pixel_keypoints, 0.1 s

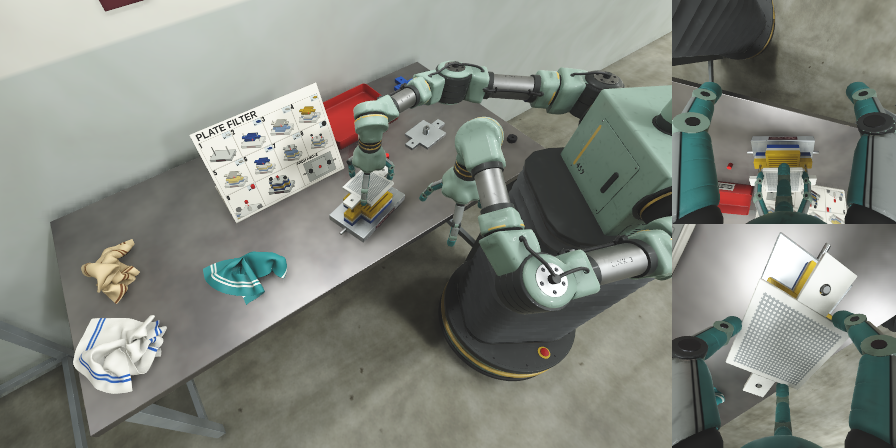R 96 -120 1030, 5 56 83, 75 53 -40, 114, tips 0 -60 148, 60 32 147, -60 32 147. L 286 -26 856, 5 57 82, -20 81 -55, 142, tips 0 82 147, 71 -41 147, -71 -41 147. Base. Camera 913, -5 -57 -82

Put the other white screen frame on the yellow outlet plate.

R532397507516427503547456510t500518499i467484499m533484499 L626434500614524500615446500 B500500500
